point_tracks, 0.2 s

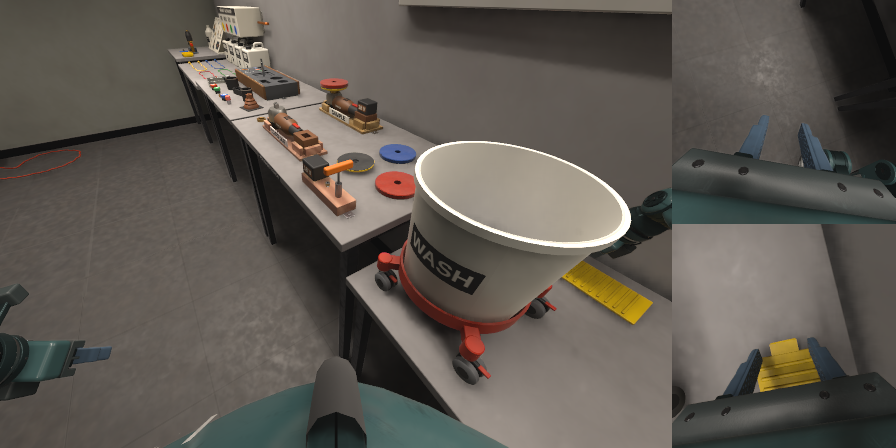R 589 76 643, -17 50 85, 87 -33 37, 64. L -433 226 439, -1 39 92, 100 0 1, 42. Base. Head 0 42. Camera 522, 0 -74 -67
0: (618.6, 230.3, 0.541)
1: (556.8, 259.2, 0.627)
2: (574.1, 246.9, 0.658)
10: (3.0, 360.6, 0.328)
11: (104.2, 352.5, 0.439)
12: (68.5, 352.8, 0.438)
base: (0.000, 0.000, 0.000)
head: (0.001, 0.734)

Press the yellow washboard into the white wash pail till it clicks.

0: (609.9, 233.9, 0.556)
1: (550.8, 261.6, 0.642)
2: (568.0, 249.5, 0.673)
10: (3.1, 360.7, 0.328)
11: (104.3, 352.5, 0.439)
12: (68.5, 352.8, 0.439)
head: (0.001, 0.732)
